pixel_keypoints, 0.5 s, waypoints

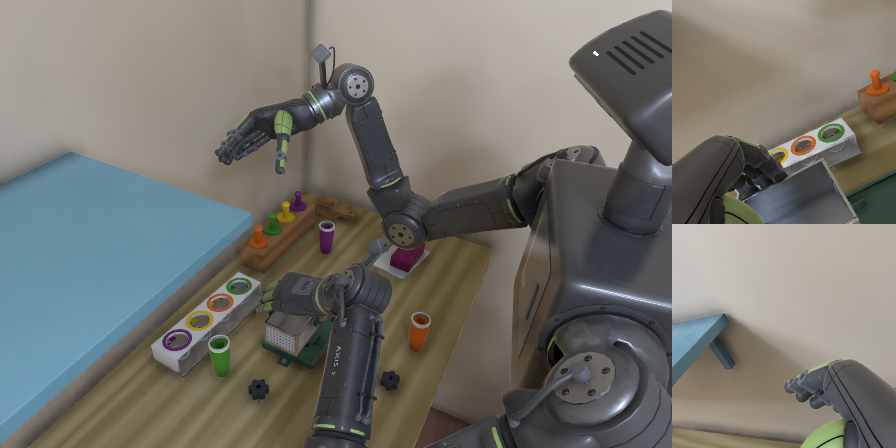R -143 -108 859, -38 87 -30, -89 -26 36, 96, tips 15 -12 123, 21 106 124, 4 106 125, -13 107 122, -28 104 102. L -67 155 914, -11 60 79, 87 45 -21, 61, tips 16 -9 125, 20 -85 125, 4 -85 125, -12 -85 122, -28 -102 104. Base. Camera 817, 5 -82 -58

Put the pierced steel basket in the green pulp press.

R461326541457423563412404552t500515501i500484501m500484500r500484500l500490505 L471538519482606518452582515t499468494i500516498m501510499r501505500l500500500 B500500500
